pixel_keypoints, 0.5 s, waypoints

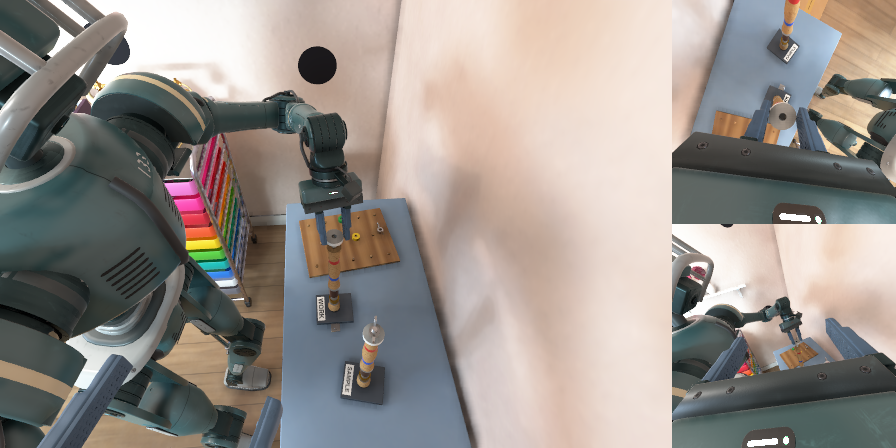R -104 121 247, 24 -70 67, 97 19 -15, 110. L -2 23 706, 8 85 52, -96 20 -18, 37. Camera 1626, 0 -63 -77

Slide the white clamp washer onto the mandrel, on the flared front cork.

R222942500272721500439793501 L493441515487525515509517512
